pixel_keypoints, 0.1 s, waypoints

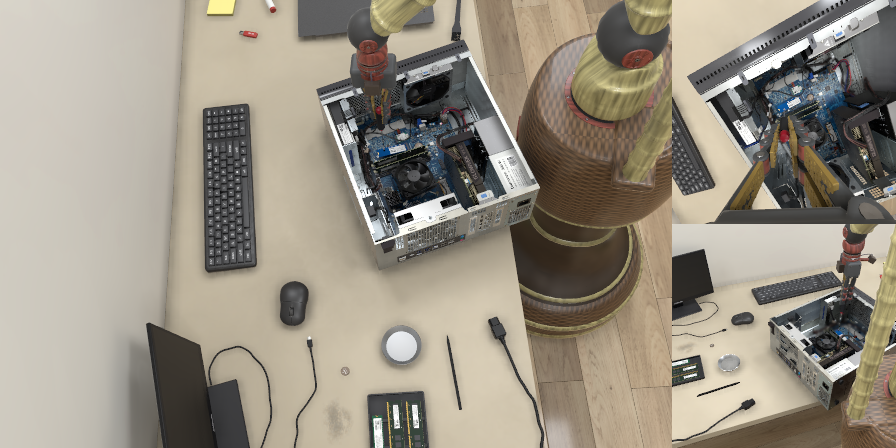R 97 -255 1567, 13 41 90, 99 4 -16, 14. Camera 1541, -12 -41 -90

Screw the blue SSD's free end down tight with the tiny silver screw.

R538284500537333499545330502
